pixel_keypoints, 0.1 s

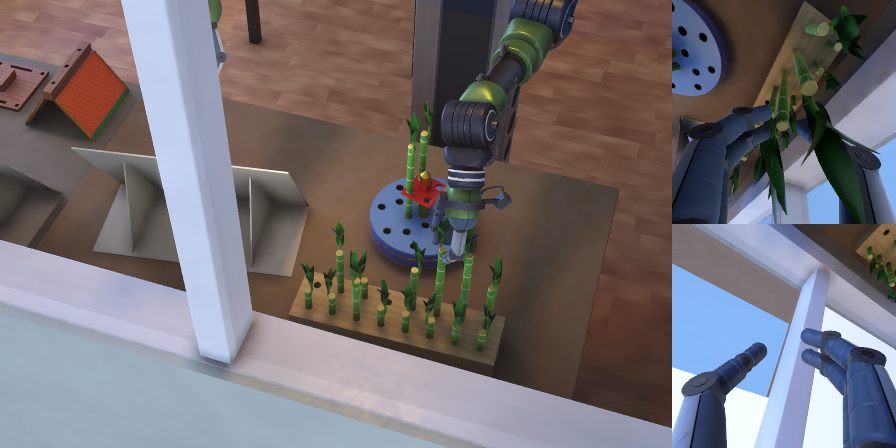R -239 -231 1587, -13 98 18, 94 7 35, 34, tips 0 -26 146, 12 25 147, -12 25 147. L 188 40 1718, -15 66 74, 11 75 -65, 24, tips 0 21 145, 12 -20 147, -12 -20 147. Base. Camera 1602, -2 -65 -76

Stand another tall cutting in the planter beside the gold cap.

R358168500332279499368285500t500500500i500500500m500500500 L622468503608551504604525502t500498499i500502499m500502499 B500500500
